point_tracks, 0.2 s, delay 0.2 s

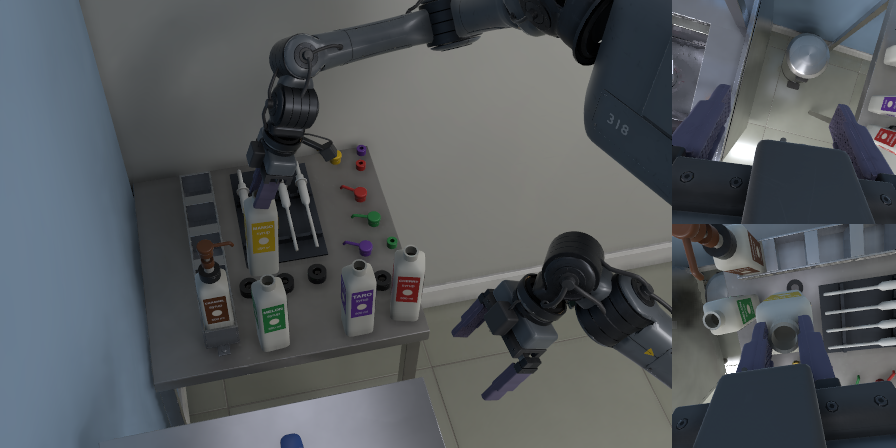R -136 -52 1557, -32 68 66, -24 -73 64, 27. L 199 190 1204, -47 66 58, -31 -74 59, 94. Base. Camera 2243, 0 -62 -78
0: (277.9, 144.8, 1.477)
1: (261.9, 203.5, 1.541)
2: (257.1, 184.9, 1.572)
10: (529.7, 307.4, 1.134)
11: (461.3, 326.3, 1.238)
12: (495.0, 394.7, 1.170)
base: (0.000, 0.000, 0.000)

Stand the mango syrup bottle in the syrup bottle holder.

0: (222.7, 153.8, 1.494)
1: (206.2, 207.1, 1.562)
2: (204.5, 199.4, 1.575)
10: (529.8, 307.9, 1.134)
11: (461.5, 326.9, 1.238)
12: (495.1, 395.3, 1.170)
